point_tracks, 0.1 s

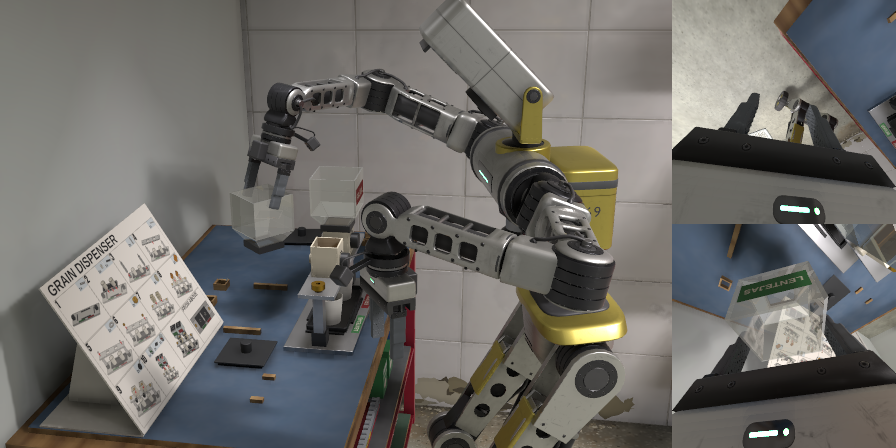R -156 -56 1818, -25 96 14, 60 27 -76, 95. L 80 183 1370, 2 94 35, -35 -32 88, 66. Base. Camera 1628, -3 -94 -35
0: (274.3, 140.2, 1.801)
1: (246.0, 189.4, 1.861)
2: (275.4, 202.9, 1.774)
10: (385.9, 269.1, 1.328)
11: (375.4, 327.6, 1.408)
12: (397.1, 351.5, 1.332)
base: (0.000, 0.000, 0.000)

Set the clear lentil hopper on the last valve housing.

0: (283.1, 117.9, 1.767)
1: (256.7, 168.2, 1.830)
2: (279.0, 180.9, 1.744)
10: (385.9, 269.1, 1.328)
11: (375.4, 327.6, 1.408)
12: (397.1, 351.4, 1.332)
